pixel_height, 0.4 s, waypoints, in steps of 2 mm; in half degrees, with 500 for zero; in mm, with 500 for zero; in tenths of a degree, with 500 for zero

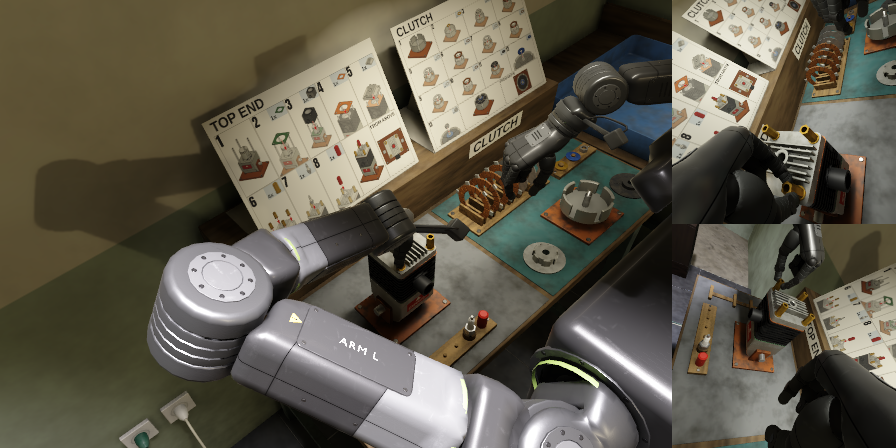R 285 696 715, 0 100 0, -99 0 -15, 13, tips 15 27 124, 15 67 125, 6 43 74, -10 40 66, -22 40 59. L 43 703 580, 0 100 -1, -16 -1 -99, 0, tips 15 -37 123, 17 -59 125, 6 -44 64, -10 -41 57, -22 -41 51. Base. Camera 1787, -7 72 69, 100 10 0

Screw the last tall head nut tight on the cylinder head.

R522191545500500500499t500500500i500500500m500500500r500500500l500500500 L399255542500556500501t502485495i502515495m500499499r500499499l500499499
